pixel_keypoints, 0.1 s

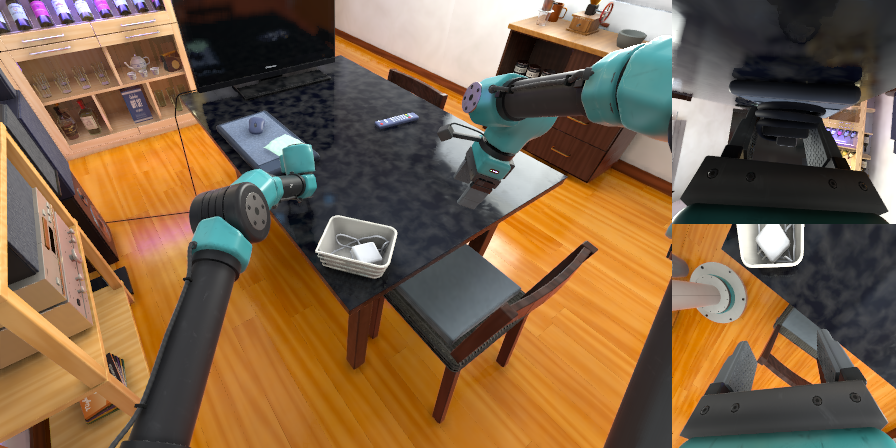R 279 -76 738, -28 64 71, 15 -70 69, 75. L -139 -198 1142, -19 -9 98, -97 16 -17, 55. Camera 753, 0 -70 -71

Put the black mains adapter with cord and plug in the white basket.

R662378500631467500626426500 L461402486448412489469407488
